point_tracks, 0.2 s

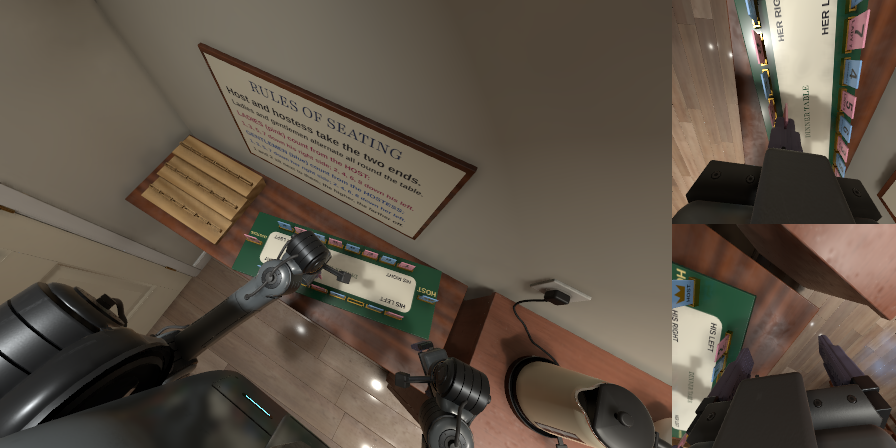R 221 359 650, 0 37 93, 23 90 -36, 94. L -59 135 733, 0 37 93, 61 -74 29, 2. Base. Camera 1674, 0 -37 -93
0: (442.0, 375.5, 0.539)
1: (415.9, 342.9, 0.671)
2: (432.2, 393.6, 0.630)
10: (310.4, 260.8, 0.622)
11: (316.6, 267.9, 0.737)
12: (311.7, 274.1, 0.730)
base: (0.000, 0.000, 0.000)

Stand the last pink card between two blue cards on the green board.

0: (442.2, 375.7, 0.539)
1: (416.1, 343.1, 0.671)
2: (432.4, 393.7, 0.629)
10: (327.5, 270.2, 0.607)
11: (330.6, 275.9, 0.722)
12: (326.7, 282.2, 0.715)
